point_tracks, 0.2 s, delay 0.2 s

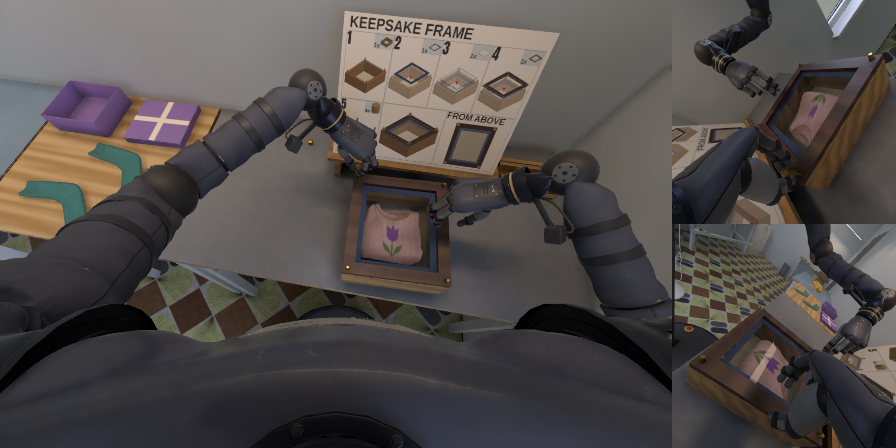R 257 -6 603, -5 40 92, -99 -14 1, 37, tips 15 21 124, 24 73 125, 7 72 125, -10 40 66, -21 39 60. L 54 -139 665, 11 30 95, -88 -41 24, 7, tips 14 -35 124, 24 -55 125, 6 -58 125, -10 -43 56, -22 -42 51. Base. Head 0 66. Camera 1467, 0 -41 -91
0: (478.0, 193.8, 0.493)
1: (461.6, 222.0, 0.603)
2: (436.6, 218.4, 0.603)
3: (0.015, 0.021, 0.124)
4: (0.024, 0.073, 0.125)
5: (0.007, 0.072, 0.125)
6: (-0.010, 0.040, 0.066)
7: (-0.021, 0.039, 0.060)
10: (354.4, 137.8, 0.551)
11: (351.7, 164.9, 0.668)
12: (361.6, 168.8, 0.662)
13: (0.014, -0.035, 0.124)
14: (0.024, -0.055, 0.125)
15: (0.006, -0.058, 0.125)
16: (-0.010, -0.043, 0.056)
17: (-0.022, -0.042, 0.051)
base: (0.000, 0.000, 0.000)
head: (-0.001, 1.151)

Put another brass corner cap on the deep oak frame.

5: (0.007, 0.073, 0.125)
6: (-0.010, 0.040, 0.065)
7: (-0.021, 0.039, 0.059)
10: (356.3, 139.3, 0.559)
11: (354.7, 166.3, 0.675)
12: (361.9, 169.1, 0.670)
13: (0.015, -0.048, 0.119)
14: (0.022, -0.048, 0.123)
15: (0.005, -0.052, 0.122)
17: (-0.021, -0.042, 0.051)
head: (0.001, 1.150)
